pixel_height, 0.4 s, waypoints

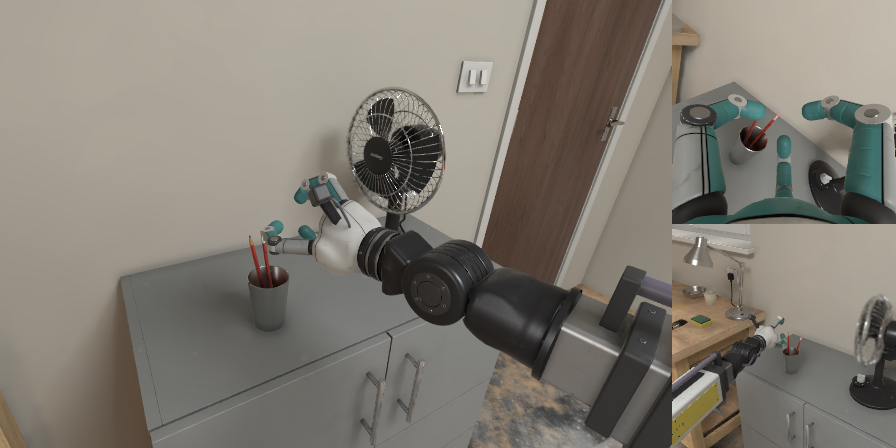R -51 230 482, -71 8 69, 69 -9 72, 44, tips 0 -30 133, 26 15 133, -26 15 133. Camera 475, 2 44 90, 100 -6 0

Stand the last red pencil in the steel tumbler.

done
